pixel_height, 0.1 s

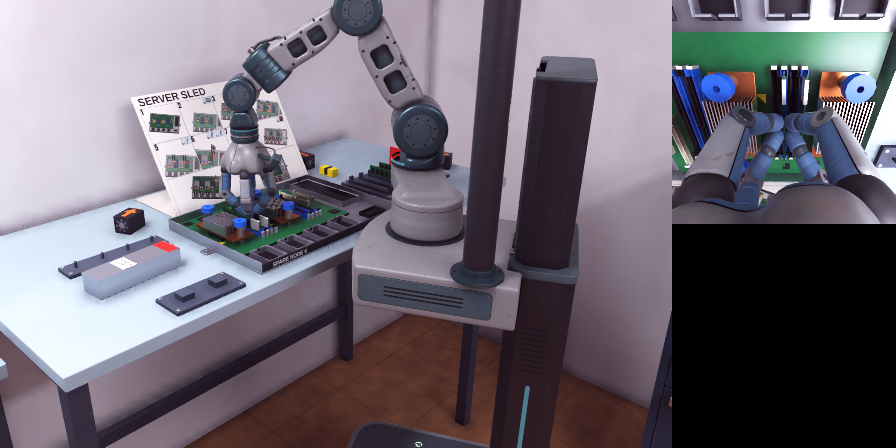R -192 536 1348, 1 100 1, -100 1 -2, 8, tips 0 -14 156, 13 0 156, 0 13 156, -14 0 156. Base. Camera 584, 0 39 92, 100 0 0

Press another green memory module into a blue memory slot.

R249208049500500500499t500501500i500500500m500500500r501500500
